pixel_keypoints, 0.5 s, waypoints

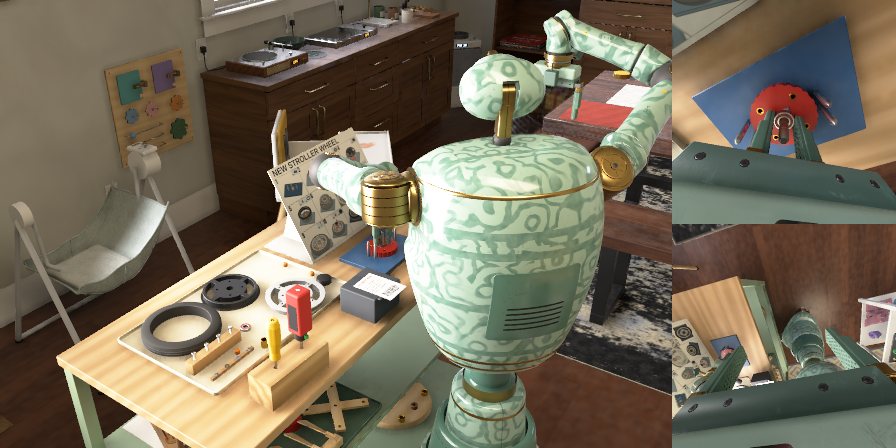R 564 -298 1785, 3 88 47, 80 26 -54, 110. L 136 49 2022, 2 88 48, 96 -15 23, 27. Base. Camera 1050, -3 -88 -47

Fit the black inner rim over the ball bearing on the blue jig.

R719262501689323500737336500 L545468500554519500534524499 B500500500
